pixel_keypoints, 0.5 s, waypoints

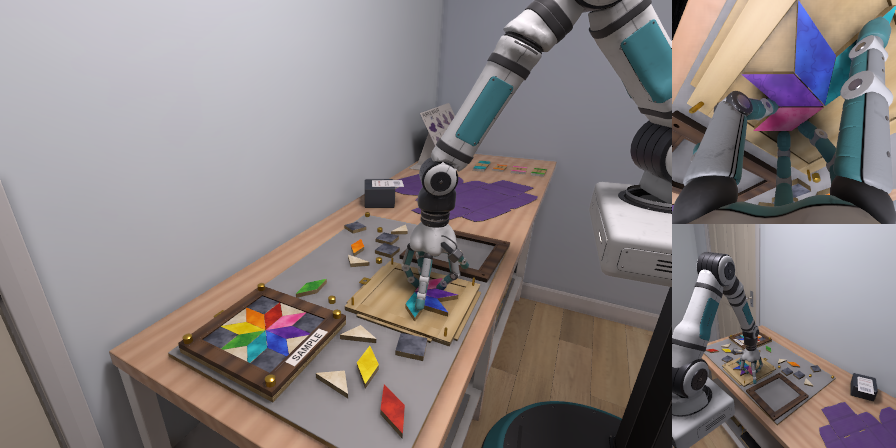R 215 133 895, 3 92 40, -75 -24 61, 36, tips 0 -25 146, 105 -34 136, 16 22 147, -15 21 146, -107 -35 134. Base. Camera 520, -3 -92 -40

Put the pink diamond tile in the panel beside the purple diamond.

R596515500604592498580579503t500499500i499500500m501501500r499501500l500500500 B499500500
